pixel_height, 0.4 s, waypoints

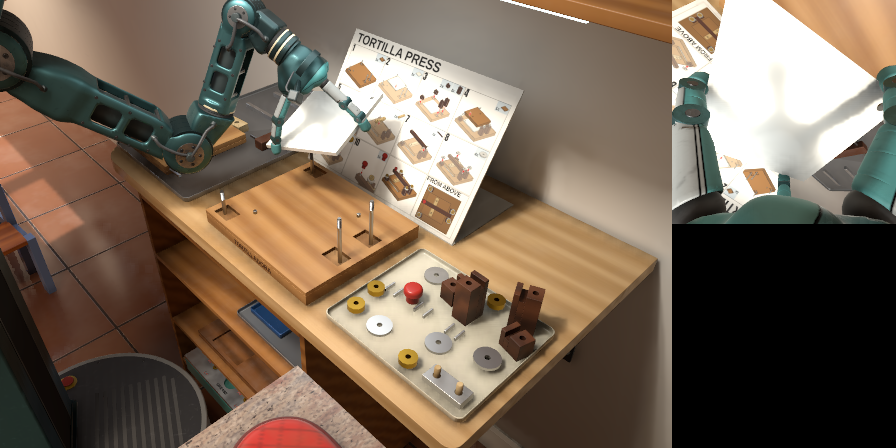R -26 548 1024, 35 93 8, -78 25 58, 148, tips 0 -91 149, 92 53 139, -92 53 139. Base. Camera 723, -1 61 79, 100 1 0

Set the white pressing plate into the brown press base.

R317165113497515520500t500505502i484490510m516490510 B500500500
